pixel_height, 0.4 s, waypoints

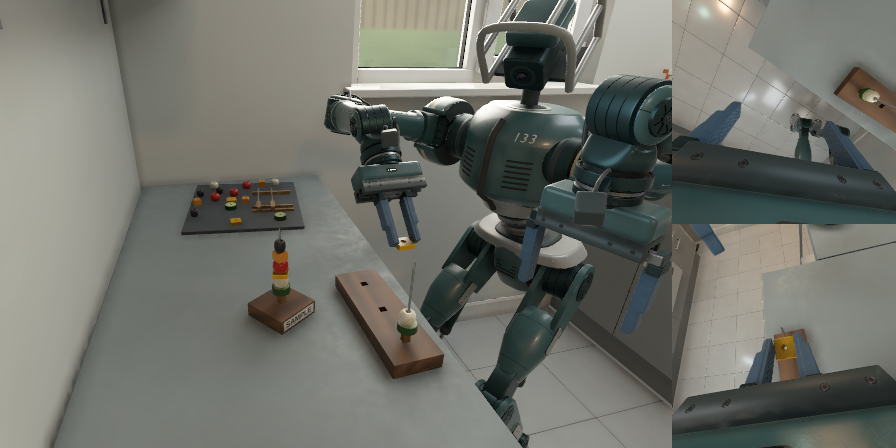R 116 303 609, 24 70 -67, -95 1 -33, 27. L 285 275 417, 0 100 0, -59 0 80, 110. Base. Camera 508, 1 42 91, 100 -3 0

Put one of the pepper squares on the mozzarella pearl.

R413246203500500500498 L574293232 B500500500
